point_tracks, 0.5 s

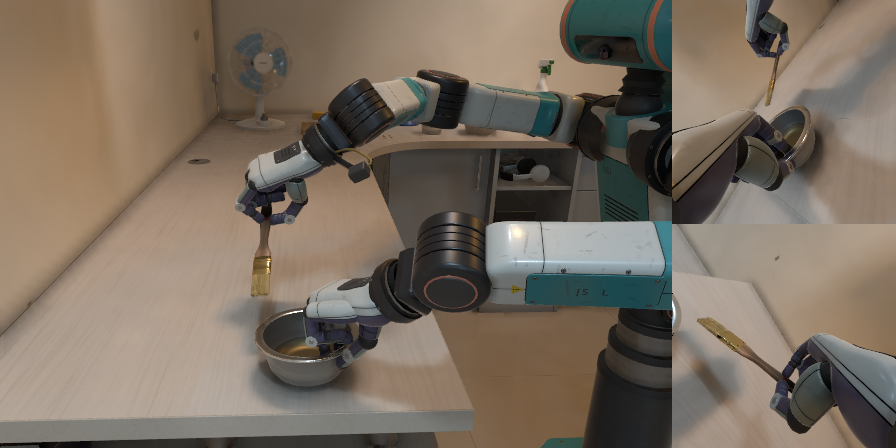R -107 -1 840, -23 79 57, -96 -8 -27, 0, tips 19 37 104, 19 58 105, 7 33 70, -8 29 64, -17 31 56. L 1 157 665, -18 88 45, 78 40 -48, 0, tips 16 -40 121, 26 -52 120, 7 -53 123, -8 -28 64, -17 -31 57. Camera 418, 1 -94 -34
0: (277.7, 154.0, 0.772)
1: (270.8, 223.2, 0.843)
2: (257.7, 222.1, 0.838)
3: (0.019, 0.037, 0.104)
4: (0.019, 0.058, 0.105)
5: (0.007, 0.033, 0.070)
6: (-0.008, 0.029, 0.064)
7: (-0.017, 0.031, 0.056)
10: (355.4, 270.2, 0.611)
11: (342.7, 358.8, 0.660)
12: (329.7, 350.1, 0.670)
13: (0.016, -0.040, 0.121)
14: (0.026, -0.052, 0.120)
15: (0.007, -0.053, 0.123)
16: (-0.008, -0.028, 0.064)
17: (-0.017, -0.031, 0.057)

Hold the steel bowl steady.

0: (292.9, 147.4, 0.729)
1: (263.7, 214.1, 0.799)
2: (251.8, 214.4, 0.785)
3: (0.018, 0.054, 0.091)
4: (0.023, 0.039, 0.090)
6: (-0.009, 0.029, 0.062)
7: (-0.016, 0.031, 0.058)
10: (354.9, 270.4, 0.612)
11: (342.5, 359.1, 0.660)
12: (329.5, 350.5, 0.670)
13: (0.020, -0.074, 0.101)
14: (0.019, -0.037, 0.114)
15: (0.004, -0.033, 0.111)
16: (-0.008, -0.028, 0.063)
